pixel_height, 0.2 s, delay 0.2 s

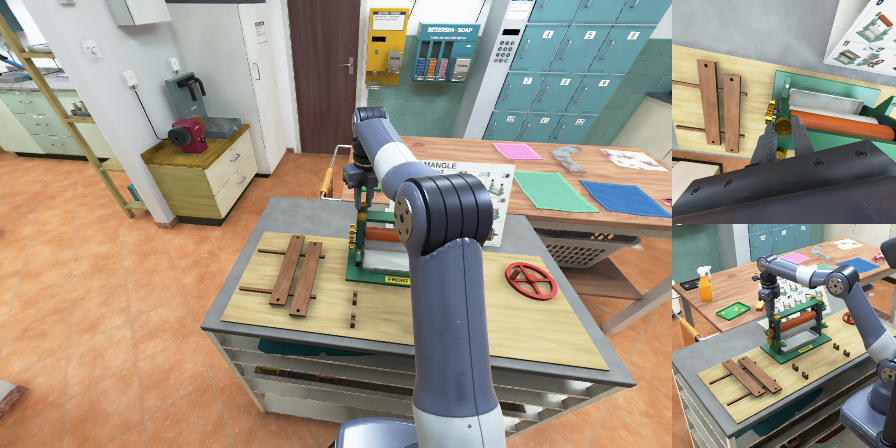R 77 433 583, 0 100 0, 94 0 33, 22. Base. Camera 662, 0 66 75, 100 0 0

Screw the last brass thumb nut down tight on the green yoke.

R362203227500500500515 B500500500
